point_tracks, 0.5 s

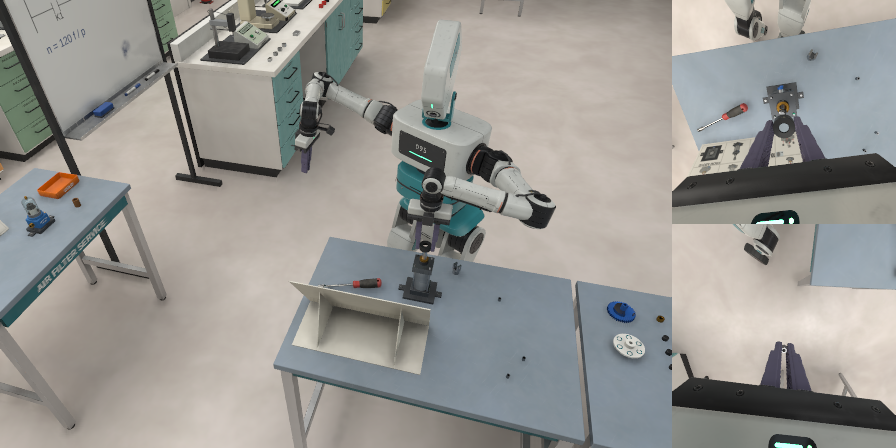R -119 -218 1918, -10 72 69, -38 62 -69, 9. L 291 70 1596, 3 76 66, 96 16 -23, 38. Base. Camera 1348, -3 -76 -65
0: (306.4, 141.7, 1.835)
1: (306.1, 165.2, 1.928)
2: (303.0, 169.2, 1.908)
10: (428.1, 216.2, 1.517)
11: (433.5, 246.0, 1.589)
12: (415.7, 242.9, 1.602)
base: (0.000, 0.000, 0.000)

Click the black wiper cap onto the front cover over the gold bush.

0: (306.4, 141.7, 1.836)
1: (305.7, 165.8, 1.926)
2: (303.5, 168.6, 1.911)
10: (428.2, 216.2, 1.540)
11: (427.7, 244.6, 1.616)
12: (421.6, 243.6, 1.621)
